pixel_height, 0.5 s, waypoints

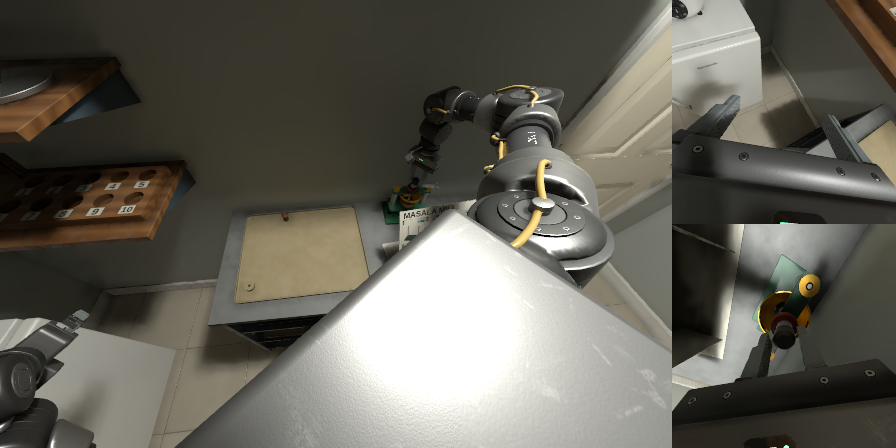R 309 598 649, 0 100 -1, -71 0 70, 35. L -547 474 67, -61 69 38, 54 0 84, 110. Base. Head -41 54. Camera 811, 0 81 59, 100 0 0

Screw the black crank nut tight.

R415179215500435500499 L045343338 B500500500
